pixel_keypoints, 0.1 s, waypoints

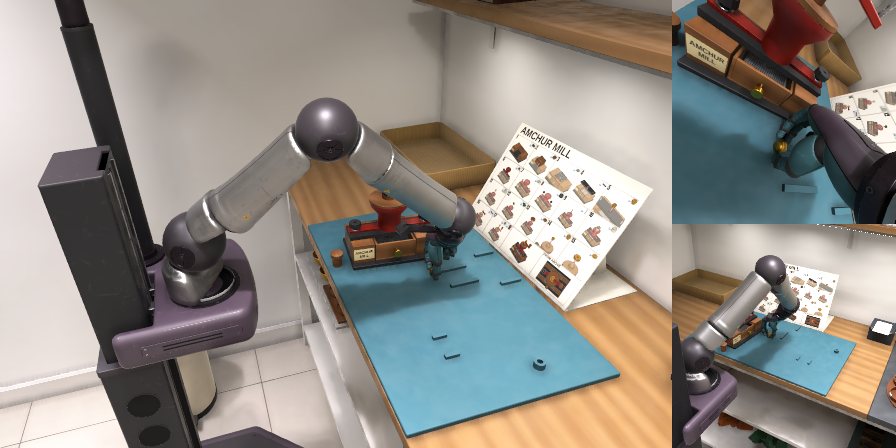R 232 107 1208, 5 86 51, 0 -51 86, 24, tips 15 27 124, 24 66 125, 6 65 125, -10 40 66, -21 39 60. Base. Camera 748, -5 -86 -51

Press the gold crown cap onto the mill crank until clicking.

R599501500598573503595560497t500503500i500497500m500496500r500500499l500500500 B500500500
